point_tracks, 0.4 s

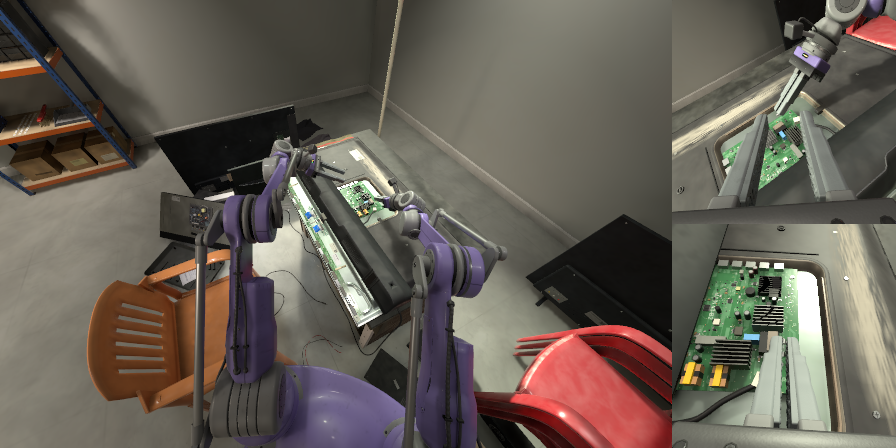R 187 -115 1038, -34 -18 92, 91 -32 27, 4. L 22 -186 899, 89 25 37, -5 88 -48, 32. Camera 846, 0 -60 -80
0: (392.0, 199.6, 0.927)
1: (374.6, 198.0, 1.035)
2: (379.1, 196.5, 1.041)
10: (311.8, 164.3, 0.854)
11: (340.4, 180.3, 0.886)
12: (340.9, 169.9, 0.911)

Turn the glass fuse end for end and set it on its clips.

0: (390.8, 202.7, 0.945)
1: (374.0, 201.3, 1.053)
2: (377.7, 199.9, 1.059)
10: (309.8, 163.7, 0.850)
11: (338.5, 179.8, 0.882)
12: (339.1, 169.4, 0.907)
